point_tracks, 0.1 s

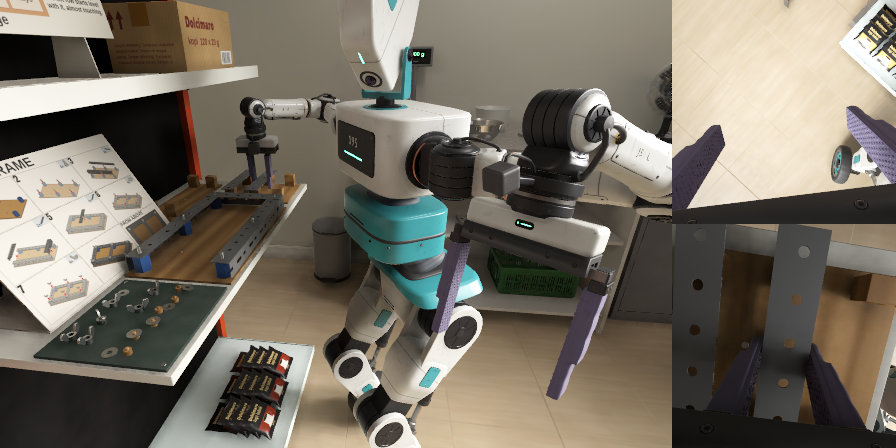R -253 -137 1335, 3 87 49, 99 4 -14, 42. L 181 145 445, -18 96 23, -67 -29 68, 128. Base. Camera 435, -1 -92 -40
0: (257.2, 149.7, 1.276)
1: (253.1, 183.0, 1.339)
2: (270.4, 183.5, 1.331)
10: (523.3, 250.7, 0.418)
11: (437.7, 319.3, 0.496)
12: (561.5, 385.8, 0.395)
base: (0.000, 0.000, 0.000)

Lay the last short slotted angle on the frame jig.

0: (257.3, 148.2, 1.274)
1: (254.3, 181.6, 1.336)
2: (268.9, 182.1, 1.329)
10: (523.5, 250.7, 0.418)
11: (437.6, 319.1, 0.496)
12: (561.5, 386.0, 0.395)
